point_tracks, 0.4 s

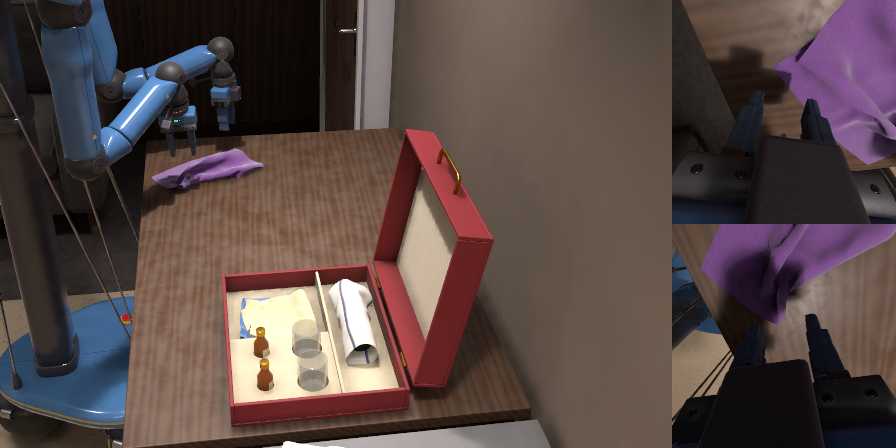R -411 -199 2288, 3 78 62, 100 -7 4, 44. L -321 -297 2503, 1 85 52, -22 51 -83, 41. Base. Camera 1172, 1 -85 -53
0: (175.7, 110.6, 2.213)
1: (170.4, 149.9, 2.287)
2: (194.2, 148.3, 2.289)
10: (222.6, 83.8, 2.440)
11: (222.6, 126.4, 2.477)
12: (229.4, 117.8, 2.528)
base: (0.000, 0.000, 0.000)

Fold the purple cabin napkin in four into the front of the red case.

0: (175.2, 110.5, 2.213)
1: (170.0, 149.8, 2.286)
2: (193.7, 148.2, 2.289)
10: (229.9, 83.2, 2.442)
11: (229.8, 125.7, 2.479)
12: (236.5, 117.2, 2.530)
base: (-0.020, 0.002, 0.000)
